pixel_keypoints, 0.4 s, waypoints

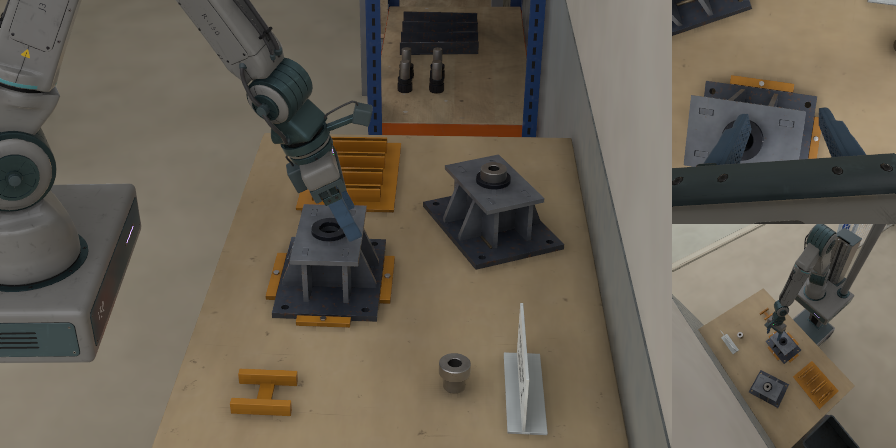R 18 -10 1514, 42 75 52, 12 52 -85, 71. Base. Camera 935, -4 -85 -53

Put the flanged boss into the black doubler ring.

R525445440562527438557582435 B500500500
